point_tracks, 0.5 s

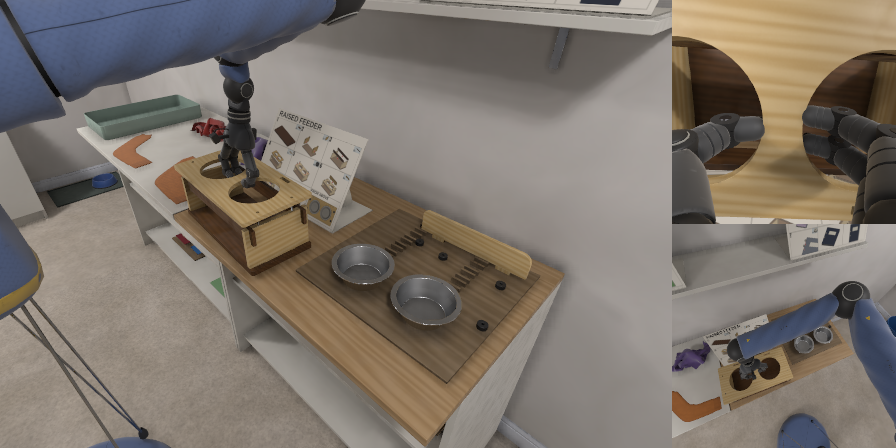R -277 -122 1112, -11 86 49, -65 -43 62, 33, tips 0 -29 158, 15 25 160, -15 28 160. Base. Camera 685, 0 -83 -56
0: (238.6, 140.9, 1.053)
1: (243.8, 184.4, 1.096)
2: (234.8, 177.8, 1.128)
3: (0.000, -0.029, 0.158)
4: (0.015, 0.025, 0.160)
5: (-0.015, 0.028, 0.160)
base: (0.000, 0.000, 0.000)

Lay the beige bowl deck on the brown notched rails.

0: (239.7, 141.2, 1.059)
1: (242.5, 184.0, 1.103)
2: (236.2, 179.3, 1.127)
3: (0.000, -0.015, 0.151)
4: (0.015, 0.011, 0.154)
5: (-0.015, 0.017, 0.156)
